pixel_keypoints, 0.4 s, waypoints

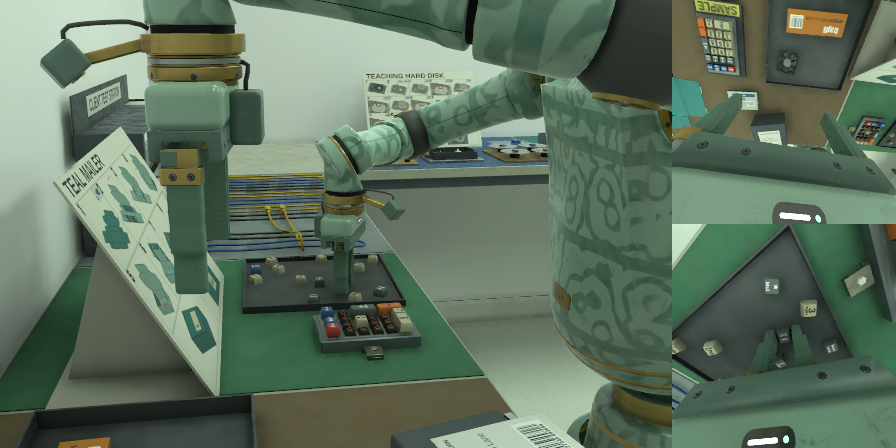R 12 95 1103, -1 96 27, -25 26 -93, 23. L -96 17 502, 0 96 27, -3 -27 96, 110. Base. Camera 408, 0 -96 -27

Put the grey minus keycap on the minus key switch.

R507471495509574491504584499 L360285500
